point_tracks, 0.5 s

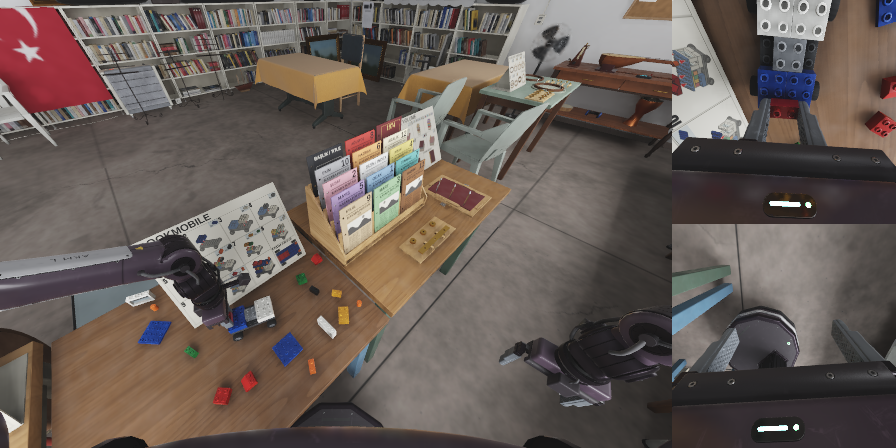R 450 352 510, 0 70 71, 77 45 -44, 110. L -309 268 641, -1 70 72, 39 66 -64, 30. Base. Head 0 46. Camera 715, 0 -70 -72
0: (572.8, 364.4, 0.424)
1: (501.2, 357.0, 0.539)
2: (567.9, 400.5, 0.481)
10: (210.7, 297.1, 0.555)
11: (227.8, 324.9, 0.625)
12: (226.5, 308.5, 0.657)
base: (0.000, 0.000, 0.000)
head: (-0.001, 0.798)

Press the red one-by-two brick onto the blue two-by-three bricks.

0: (572.5, 364.2, 0.424)
1: (501.0, 356.9, 0.539)
2: (567.7, 400.3, 0.481)
10: (210.8, 297.2, 0.556)
11: (227.4, 319.9, 0.635)
12: (226.9, 313.3, 0.648)
head: (0.001, 0.800)
